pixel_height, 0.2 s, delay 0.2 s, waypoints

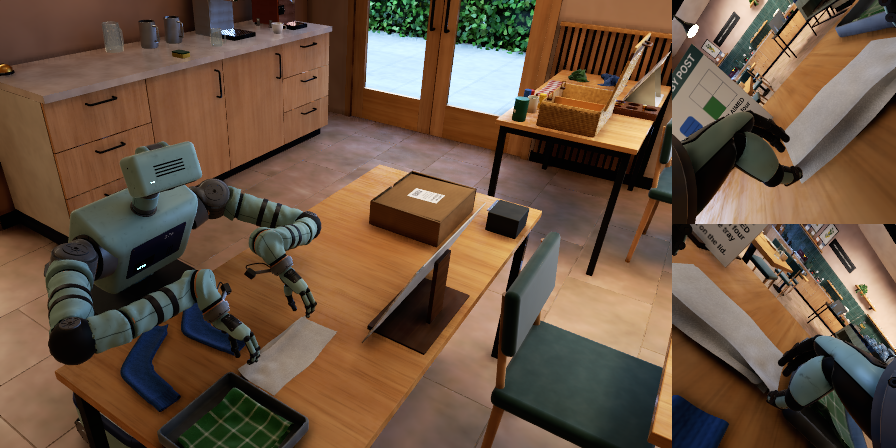R -195 922 957, 12 99 -8, 81 -14 -56, 33, tips 8 18 104, 18 67 105, 4 60 105. L -74 923 1131, 12 99 -8, -82 14 55, 33, tips 10 -18 104, 18 -67 105, 4 -60 105. Base. Camera 968, 1 50 87, 100 -2 0

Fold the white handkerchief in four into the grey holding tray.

R244351057499499501499t500500500i500500500m500500501 L298305057500501500499t500501500i500500500m500500500 B500501500
